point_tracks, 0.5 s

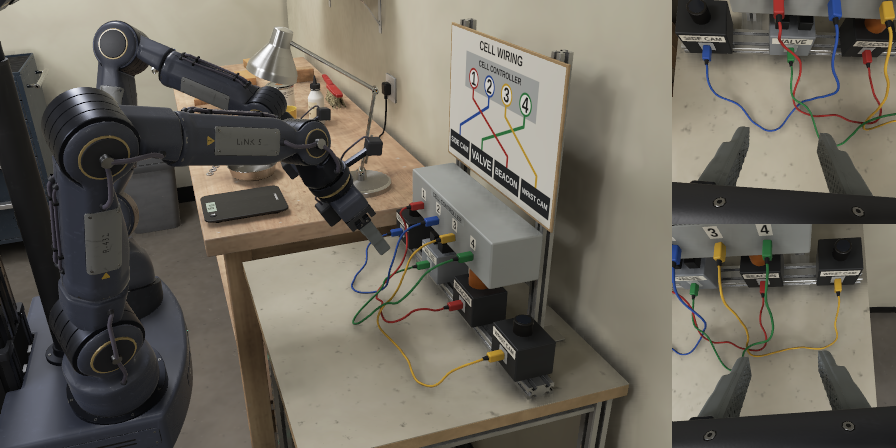R 62 21 1105, 51 64 57, 36 45 -82, 60. L -11 -65 1371, 57 72 40, 16 38 -91, 61. Base. Camera 801, -5 -89 -45
0: (335.6, 187.5, 1.036)
1: (362.8, 224.5, 1.138)
2: (381.9, 246.6, 1.072)
10: (295.7, 148.1, 1.323)
11: (332.7, 198.8, 1.334)
12: (327.0, 185.6, 1.407)
base: (0.000, 0.000, 0.000)

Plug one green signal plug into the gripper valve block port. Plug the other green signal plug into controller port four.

done
